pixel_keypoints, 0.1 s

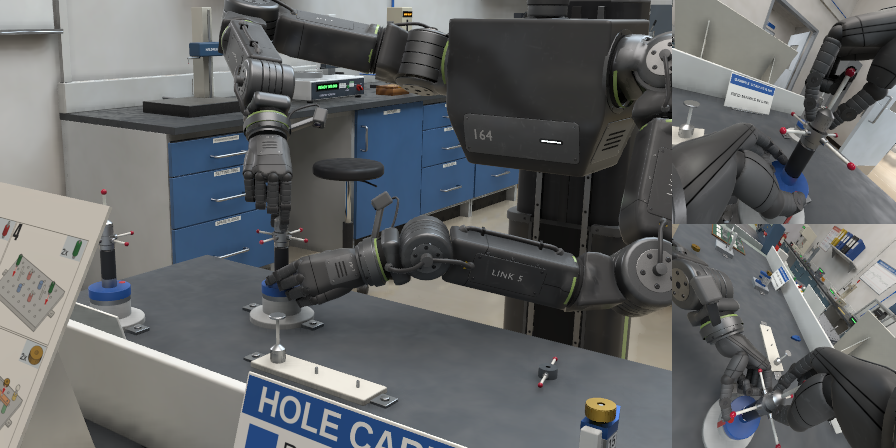R -77 -3 1171, -1 97 23, 11 23 -97, 3, tips 8 29 104, 18 50 106, 5 38 58, -9 34 52, -18 34 47. L -69 74 1189, -64 24 73, 72 -14 68, 23, tips 13 -14 104, 13 -64 106, 5 -37 62, -8 -34 56, -18 -33 50. Base. Camera 416, 1 -97 -24

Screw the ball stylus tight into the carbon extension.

R441364500441494498442499502t509512496i498487495m500500500r500500500l501500499 L503562501462584503435595500t498500500i492489499m500500501r500501500l500500500 B500500500
